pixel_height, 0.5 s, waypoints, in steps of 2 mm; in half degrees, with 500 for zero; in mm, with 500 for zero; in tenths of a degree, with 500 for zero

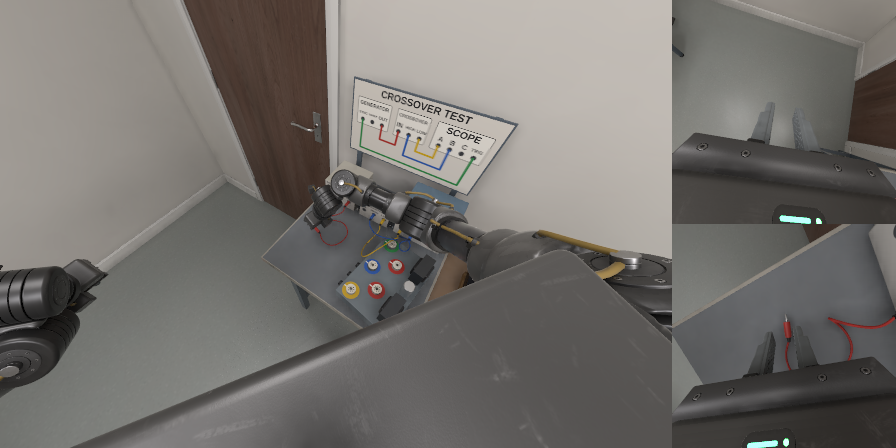R -75 706 494, -23 94 26, 74 0 67, 26. L -539 471 159, -52 79 31, 52 1 85, 26. Base. Camera 1620, 0 82 57, 100 0 0

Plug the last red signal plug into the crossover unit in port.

R317230433501515501500 L082288574 B500500500
